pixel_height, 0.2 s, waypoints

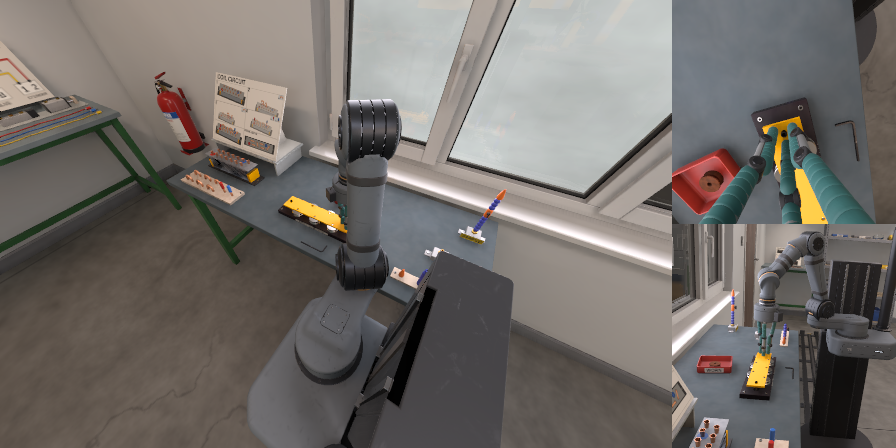R 39 615 541, 0 100 1, -7 1 -100, 19. Base. Head -59 49. Camera 670, 0 75 66, 100 0 0

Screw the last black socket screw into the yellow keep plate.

R346222055500443499500
